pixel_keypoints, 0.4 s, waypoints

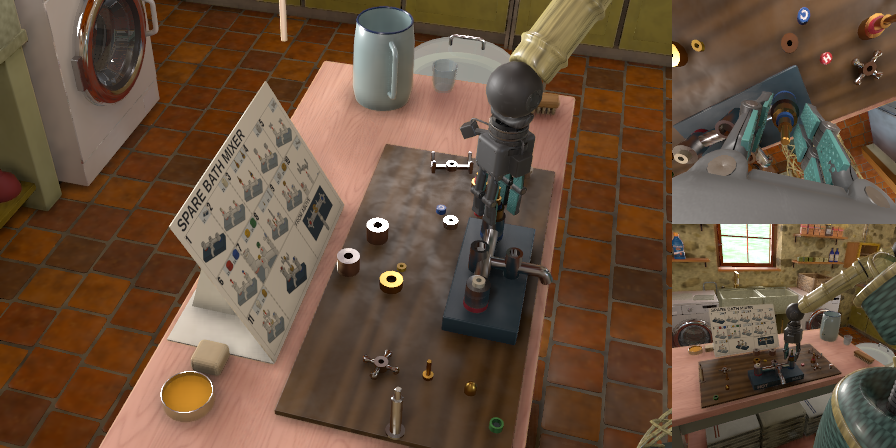R 277 -34 1486, 0 76 65, 84 -35 40, 40. Base. Camera 1925, 0 -76 -65

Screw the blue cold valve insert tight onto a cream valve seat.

R667384501658485494658453508 B500500500
